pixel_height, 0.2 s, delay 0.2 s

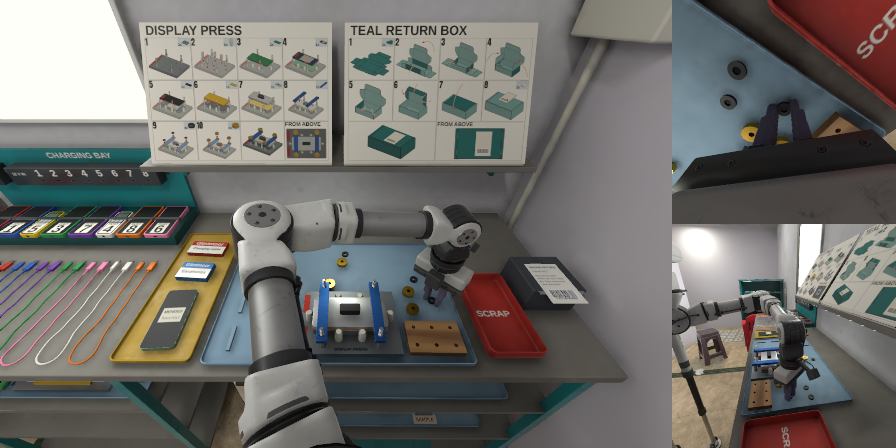R 235 546 405, 0 100 0, 71 0 -71, 18. Base. Head 0 38. Camera 562, 0 62 79, 100 0 0

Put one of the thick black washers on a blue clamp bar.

R434291039500500500492 B500500500
